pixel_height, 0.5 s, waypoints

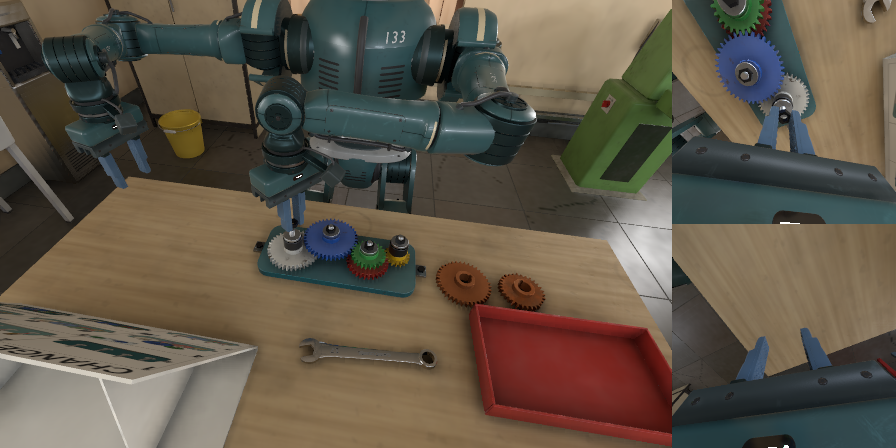R -387 382 525, 0 100 1, -40 1 -92, 46. L -65 397 419, 0 100 0, -72 0 -69, 16. Base. Camera 502, 2 69 72, 100 -3 0

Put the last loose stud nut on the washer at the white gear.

R131173120500501500500 L291223093501492500493 B500500500
